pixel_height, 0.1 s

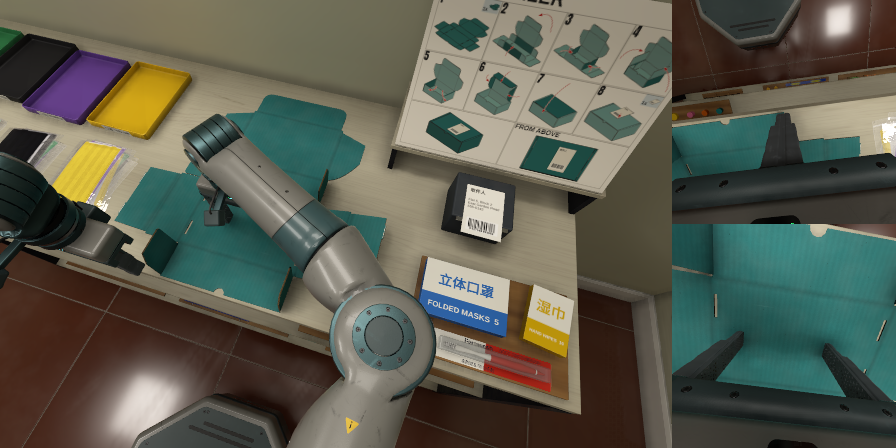R -168 614 299, 0 100 1, -96 0 28, 128. L -362 546 180, 1 100 1, -96 1 28, 0. Base. Camera 629, 0 90 44, 100 0 0

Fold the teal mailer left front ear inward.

R258228000499500500501 L141261067499500501500 B500500500
